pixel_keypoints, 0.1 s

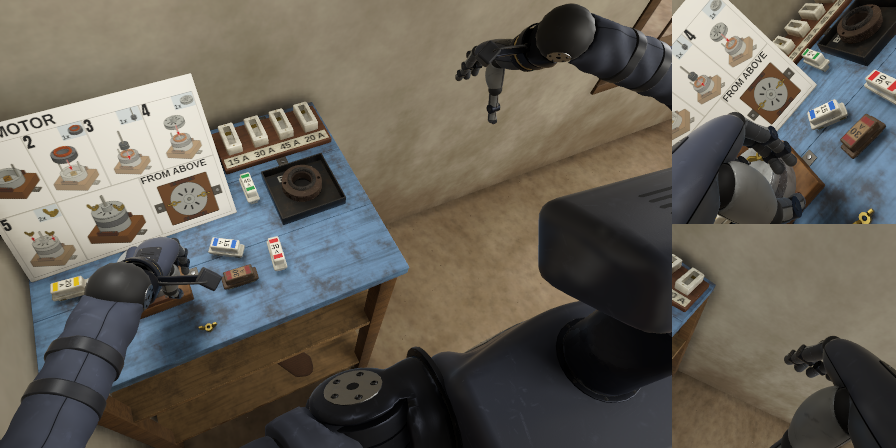R 259 -237 838, -3 54 84, -32 -81 50, 96, tips 15 -12 123, 21 106 124, 4 106 125, -13 107 122, -28 104 102. L -266 96 770, -4 53 85, 13 84 -52, 27, tips 15 -26 125, 24 -68 126, 7 -68 125, -10 -42 65, -21 -39 60. Base. Camera 844, 3 -54 -84

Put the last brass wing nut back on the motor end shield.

R661221501 L340572524358639519359596522t500500500i500500500m500500500r500501501l500500500 B500500500
